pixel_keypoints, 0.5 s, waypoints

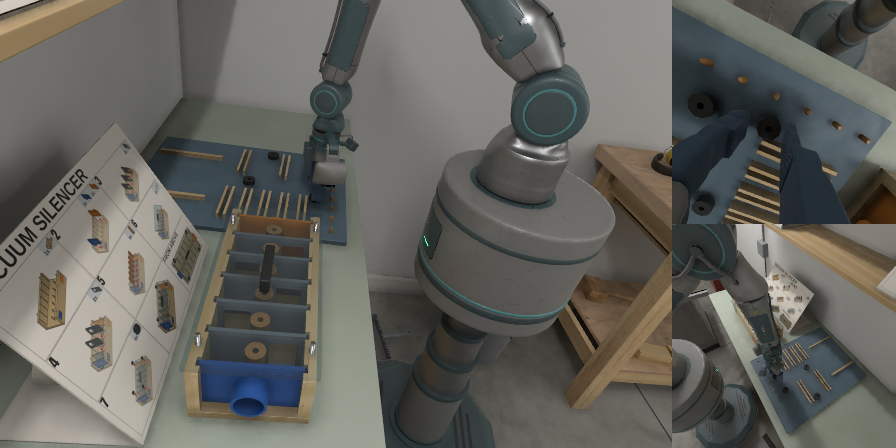R -45 -71 1081, -14 80 58, 16 60 -78, 44. Base. Camera 621, 14 -80 -58

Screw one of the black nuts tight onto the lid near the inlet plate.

R486399513479456505481470519 B500500500
